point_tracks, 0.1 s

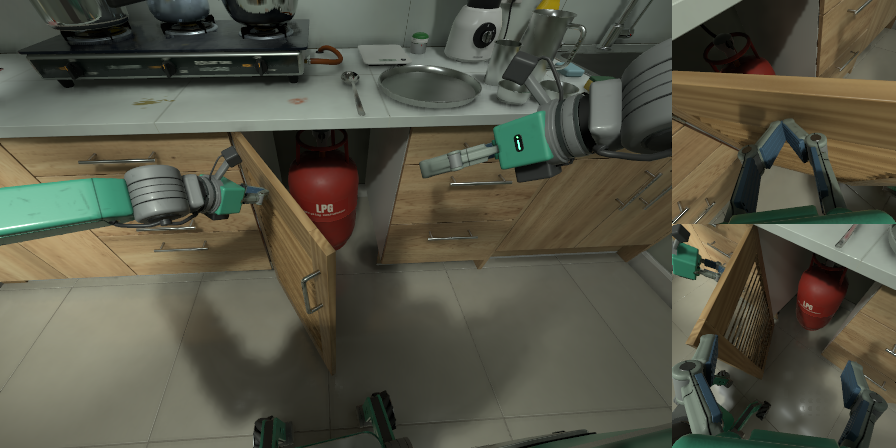R 175 -94 401, -52 5 85, 81 -29 51, 116. L -165 -68 587, 48 -11 87, 81 43 -39, 0. Base. Camera 1129, 0 -67 -74
0: (543.5, 134.8, 0.299)
1: (420.7, 169.3, 0.367)
2: (473.7, 154.2, 0.436)
10: (213.9, 193.3, 0.483)
11: (264.4, 194.4, 0.584)
12: (258.1, 191.0, 0.591)
base: (0.000, 0.000, 0.000)

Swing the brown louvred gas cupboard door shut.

0: (543.7, 134.9, 0.299)
1: (421.0, 169.4, 0.367)
2: (473.9, 154.2, 0.436)
10: (234.2, 186.2, 0.497)
11: (278.5, 187.2, 0.600)
12: (271.8, 184.1, 0.607)
